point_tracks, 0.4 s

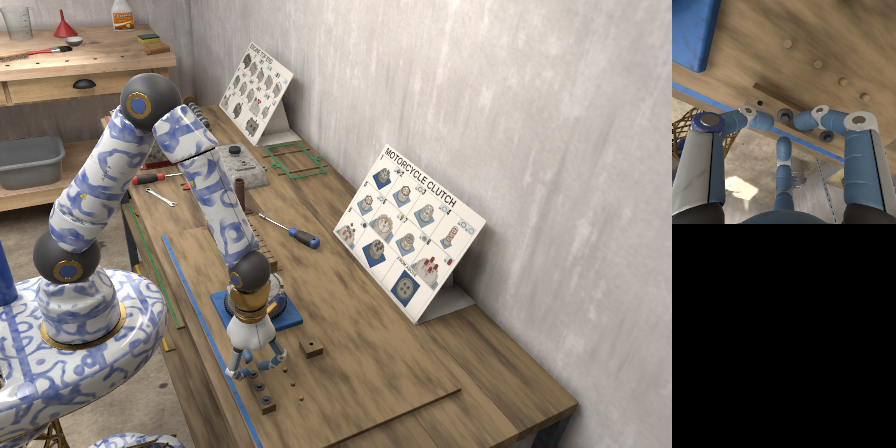R -169 291 1107, -7 83 55, 47 52 -71, 26, tips 0 -21 132, 18 10 133, -18 11 133. Base. Camera 919, 7 -83 -56
0: (250.0, 323.7, 1.041)
1: (247.1, 359.1, 1.124)
2: (255.4, 375.1, 1.091)
3: (0.000, -0.021, 0.132)
4: (0.018, 0.010, 0.133)
5: (-0.018, 0.011, 0.133)
base: (0.000, 0.000, 0.000)

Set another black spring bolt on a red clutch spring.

0: (251.0, 329.8, 1.050)
1: (248.0, 364.5, 1.133)
2: (256.3, 380.5, 1.100)
4: (0.019, 0.010, 0.133)
5: (-0.019, 0.011, 0.133)
